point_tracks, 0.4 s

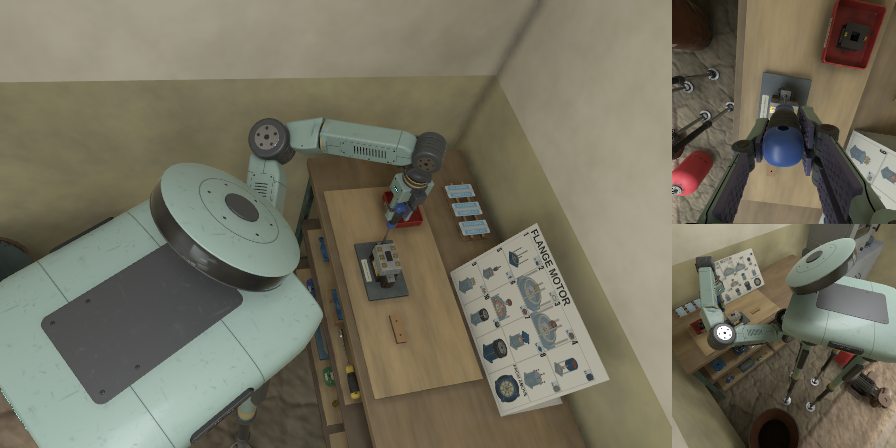R 158 -30 1369, -19 51 84, 91 -22 34, 31. Base. Camera 1341, 19 -52 -83
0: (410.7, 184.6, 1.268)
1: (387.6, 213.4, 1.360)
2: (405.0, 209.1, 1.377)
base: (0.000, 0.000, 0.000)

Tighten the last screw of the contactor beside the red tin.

0: (411.4, 184.3, 1.272)
1: (390.1, 207.1, 1.374)
2: (404.3, 215.0, 1.370)
